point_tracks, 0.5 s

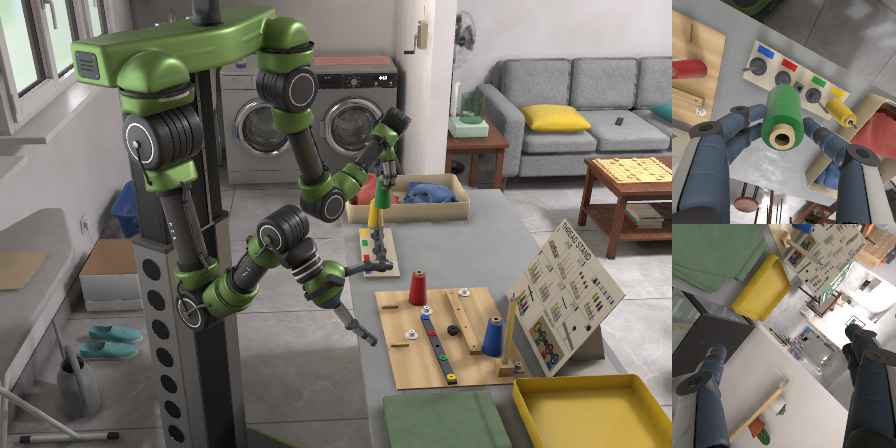R 79 150 1263, 84 34 41, 19 -91 37, 126, tips 0 -75 146, 12 74 147, -12 74 147. L 154 -136 2139, 1 90 44, -39 -40 83, 35, tips 0 27 144, 12 -26 147, -12 -26 146. Base. Camera 1932, 0 -89 -45
0: (322.8, 282.0, 1.213)
1: (369.4, 337.8, 1.236)
2: (381.9, 265.6, 1.290)
3: (0.000, -0.075, 0.146)
4: (0.012, 0.074, 0.147)
5: (-0.012, 0.074, 0.147)
10: (383.1, 146.6, 2.087)
11: (378.4, 178.5, 2.162)
12: (385.9, 184.4, 2.116)
13: (0.000, 0.027, 0.144)
14: (0.012, -0.026, 0.147)
15: (-0.012, -0.026, 0.146)
base: (0.000, 0.000, 0.000)

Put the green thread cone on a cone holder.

0: (322.9, 281.9, 1.214)
1: (369.4, 337.8, 1.236)
2: (382.0, 265.5, 1.290)
10: (377.9, 141.6, 2.185)
11: (374.0, 173.1, 2.254)
12: (380.5, 176.8, 2.223)
13: (0.000, 0.016, 0.141)
14: (0.012, -0.016, 0.144)
15: (-0.012, -0.017, 0.144)
